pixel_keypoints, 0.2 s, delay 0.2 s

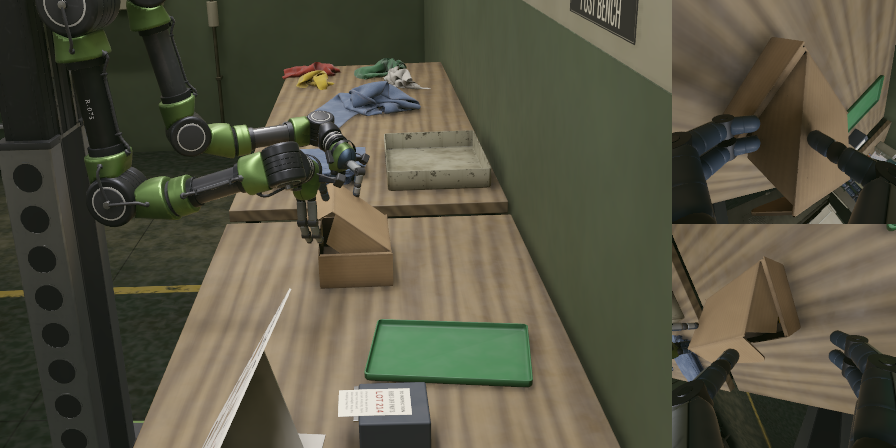R -35 -17 1828, 22 66 72, -19 75 -63, 100, tips 0 -59 146, 12 58 147, -12 58 147. L 36 -56 2135, 19 95 -24, 48 -30 -82, 45, tips 0 32 130, 12 -31 130, -12 -31 131. Base. Camera 819, -5 -94 -35

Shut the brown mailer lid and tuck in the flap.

R445417527458468516473498515t500509500i500491500m500492500 L503398500518460502506472499t500498499i500500500m500501501 B500500500
